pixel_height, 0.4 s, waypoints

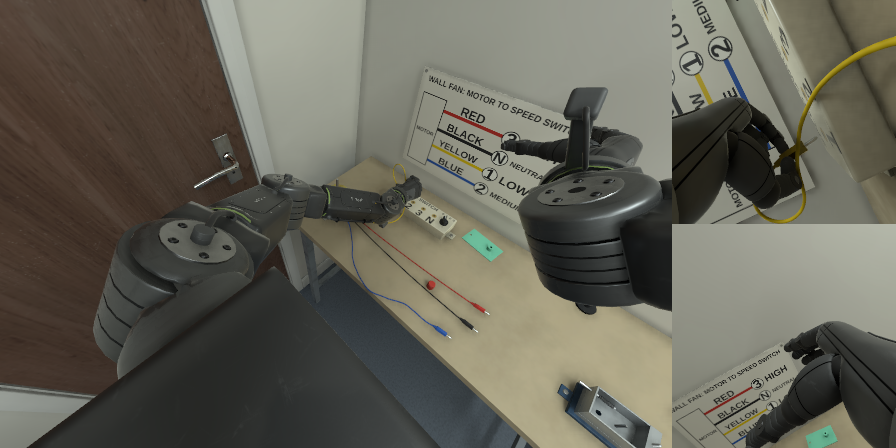R 263 186 272, -1 37 93, 99 -10 5, 81, tips 13 -10 103, 18 89 104, 3 90 105, -11 90 102, -24 88 86. L 226 581 617, 1 33 95, -100 5 -1, 1, tips 15 -29 90, 16 -47 92, 5 -38 53, -9 -37 47, -19 -36 42. Camera 657, 0 79 61, 100 0 0

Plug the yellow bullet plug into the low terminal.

R551140471 L404184074500500500499t501490495i502511493m500500500r500500500l500500500
